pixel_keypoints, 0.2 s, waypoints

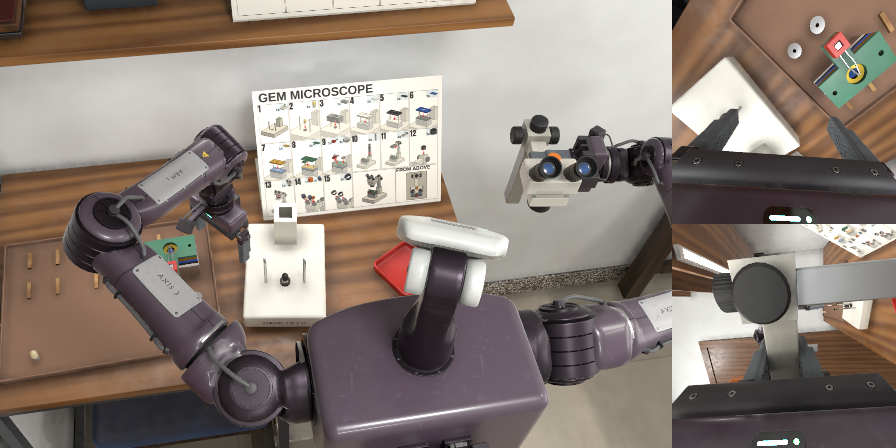R 369 -112 1416, -100 0 -5, -4 59 81, 30. L -228 32 1513, -5 59 81, -77 -53 34, 110. Base. Camera 1404, 4 -59 -81

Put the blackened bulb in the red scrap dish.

R757409498696404506693413489 L403475497392495503424564491 B500500500
